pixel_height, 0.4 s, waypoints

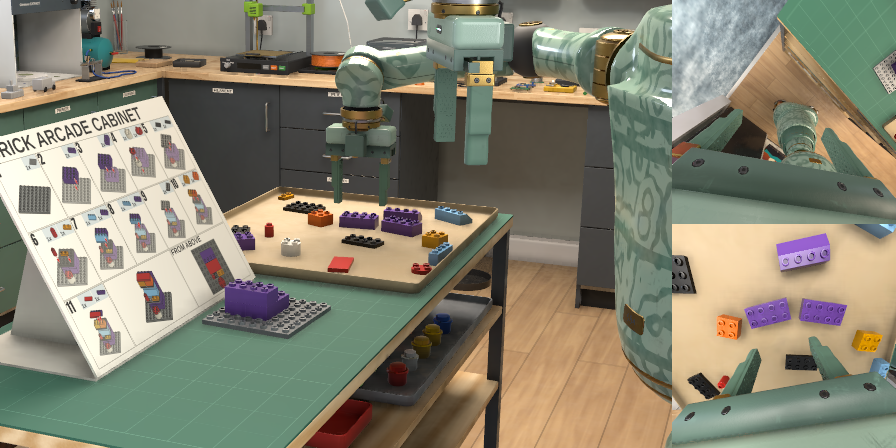R 46 432 1847, 1 100 -1, 96 -1 -27, 67. L 122 193 1072, 0 100 0, -15 0 99, 110. Base. Camera 499, 0 25 97, 100 -1 0

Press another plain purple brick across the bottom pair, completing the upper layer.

R358198054501498501500 L458139306 B500500500
